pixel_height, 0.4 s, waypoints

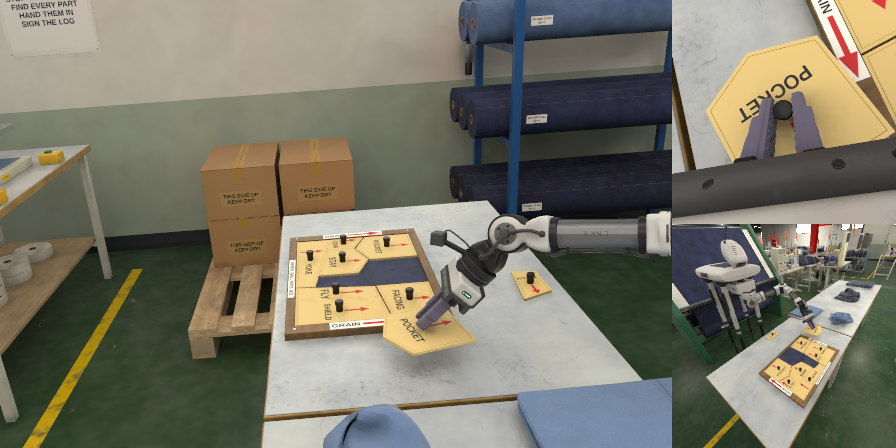R 124 577 982, -66 74 7, 11 0 99, 17. Base. Camera 647, -2 36 93, 100 7 0

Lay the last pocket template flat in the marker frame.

R405274080500514501483 B500500500
